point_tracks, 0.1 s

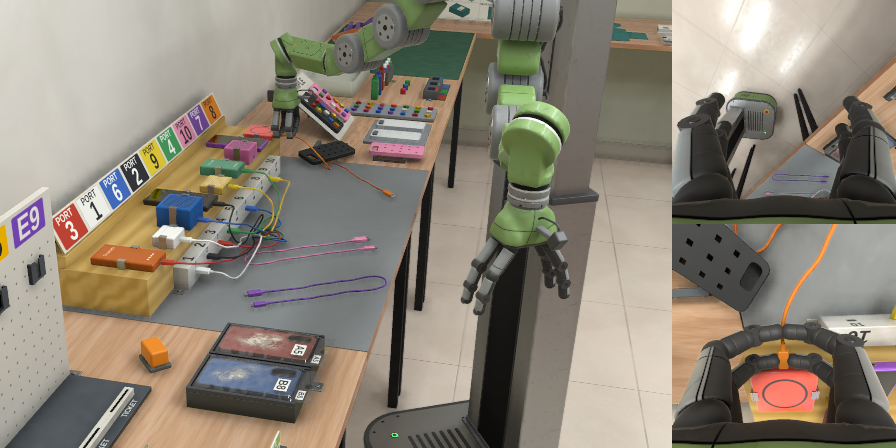R -141 -245 2530, -2 92 40, -22 39 -90, 0, tips 18 -7 131, 18 5 131, -18 11 130, -18 -13 130. L 273 105 1350, -3 91 41, -93 13 -36, 126, tips 18 74 147, 18 -74 147, -18 -74 147, -18 74 147. Base. Camera 893, 3 -91 -41
0: (285.1, 95.7, 2.482)
1: (286.3, 135.7, 2.539)
2: (284.4, 137.8, 2.521)
3: (0.018, -0.007, 0.131)
4: (0.018, 0.005, 0.131)
5: (-0.018, 0.011, 0.130)
6: (-0.018, -0.013, 0.130)
10: (524.0, 219.9, 1.301)
11: (473.2, 300.0, 1.324)
12: (555.4, 284.8, 1.376)
13: (0.018, 0.074, 0.147)
14: (0.018, -0.074, 0.147)
15: (-0.018, -0.074, 0.147)
16: (-0.018, 0.074, 0.147)
base: (0.000, 0.000, 0.000)

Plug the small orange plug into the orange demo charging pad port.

0: (284.2, 95.3, 2.481)
1: (285.4, 135.3, 2.539)
2: (283.5, 137.5, 2.521)
3: (0.018, -0.007, 0.126)
4: (0.018, 0.002, 0.123)
5: (-0.018, 0.004, 0.124)
6: (-0.018, -0.005, 0.124)
10: (523.7, 219.8, 1.301)
11: (472.8, 299.9, 1.324)
12: (555.0, 284.6, 1.376)
